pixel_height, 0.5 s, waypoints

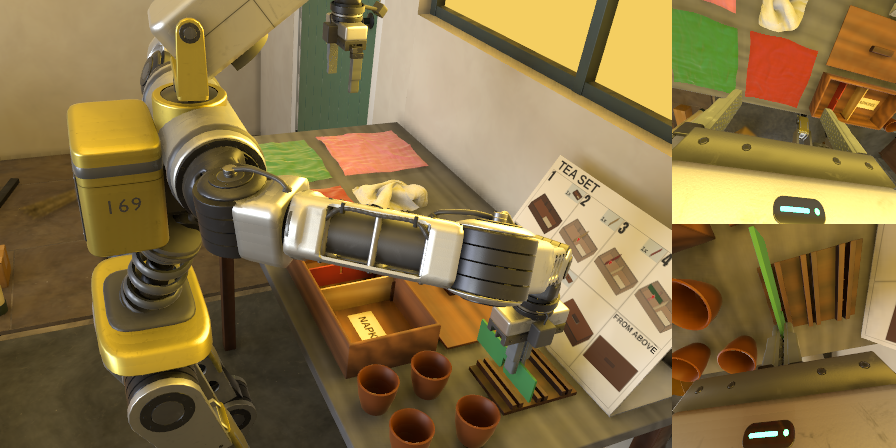R 340 721 744, 0 100 0, 93 0 36, 3. L 43 451 1295, 0 100 0, 37 0 -93, 110. Base. Camera 803, 4 53 84, 100 -7 0

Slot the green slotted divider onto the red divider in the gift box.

R510329143501500501497 L341076352 B500500500
